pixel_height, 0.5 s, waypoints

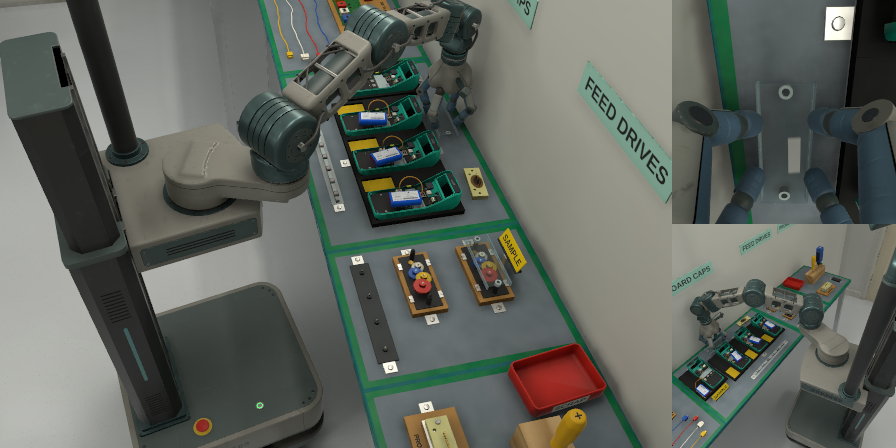R 283 997 1282, 0 100 0, -83 0 56, 58, tips 0 -37 157, 41 0 158, 0 40 158, -38 0 158. Base. Camera 1021, 1 74 67, 100 -1 0

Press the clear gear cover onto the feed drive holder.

R443097079500517500485t500511496i482500494m500484494r516500494 B500500500
